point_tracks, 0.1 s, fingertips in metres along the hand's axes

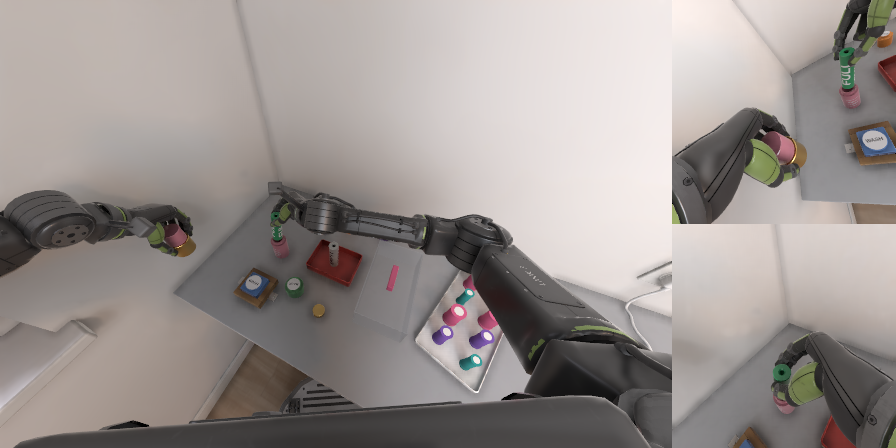R -165 -18 620, -69 43 58, 7 -75 65, 21, tips 15 27 124, 24 61 126, 6 64 125, -11 42 56, -22 42 51. L -370 40 530, 0 64 77, -11 77 -63, 39, tips 16 -18 125, 21 -72 125, 4 -73 124, -13 -67 121, -27 -69 109. Base. Head -3 50. Camera 639, 0 -65 -76
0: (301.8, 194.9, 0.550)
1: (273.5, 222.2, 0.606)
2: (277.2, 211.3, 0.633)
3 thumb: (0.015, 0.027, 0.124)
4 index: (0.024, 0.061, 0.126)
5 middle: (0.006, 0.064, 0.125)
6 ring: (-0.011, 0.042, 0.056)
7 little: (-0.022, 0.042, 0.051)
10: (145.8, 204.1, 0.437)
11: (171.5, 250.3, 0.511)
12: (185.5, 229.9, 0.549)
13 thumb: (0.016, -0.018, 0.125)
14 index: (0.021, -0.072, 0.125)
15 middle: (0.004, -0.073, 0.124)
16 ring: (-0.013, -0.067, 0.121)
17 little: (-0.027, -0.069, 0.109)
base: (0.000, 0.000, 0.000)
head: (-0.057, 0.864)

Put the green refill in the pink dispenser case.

0: (302.0, 197.5, 0.558)
1: (274.5, 222.1, 0.619)
2: (276.8, 215.2, 0.636)
3 thumb: (0.017, 0.045, 0.119)
4 index: (0.022, 0.052, 0.123)
5 middle: (0.006, 0.056, 0.122)
6 ring: (-0.011, 0.043, 0.056)
10: (145.8, 204.0, 0.437)
11: (173.3, 247.5, 0.516)
12: (183.8, 232.2, 0.544)
13 thumb: (0.019, -0.056, 0.113)
14 index: (0.020, -0.048, 0.118)
15 middle: (0.005, -0.059, 0.120)
16 ring: (-0.013, -0.066, 0.121)
head: (-0.054, 0.863)
